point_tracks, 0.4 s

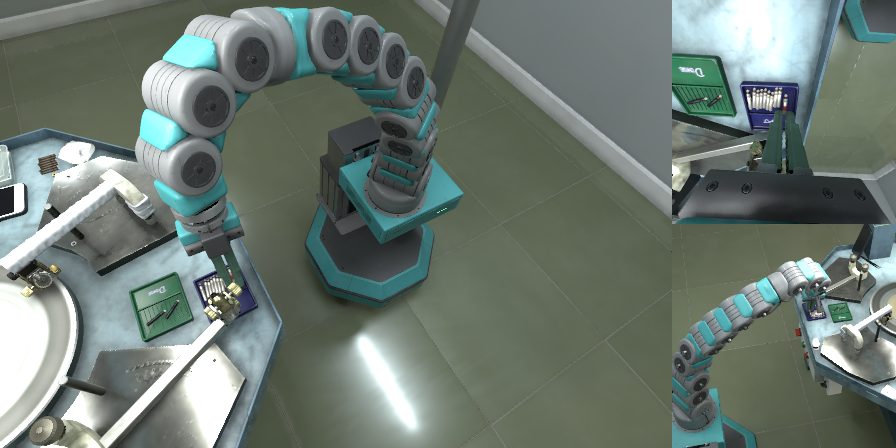R -165 92 608, 10 73 67, 89 -36 27, 4. Camera 1354, 5 -52 -85
0: (208.8, 226.1, 0.527)
1: (225.7, 283.0, 0.605)
2: (239.9, 277.1, 0.611)

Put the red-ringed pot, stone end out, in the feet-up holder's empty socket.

0: (208.0, 223.5, 0.525)
1: (226.2, 280.4, 0.603)
2: (238.1, 275.5, 0.608)
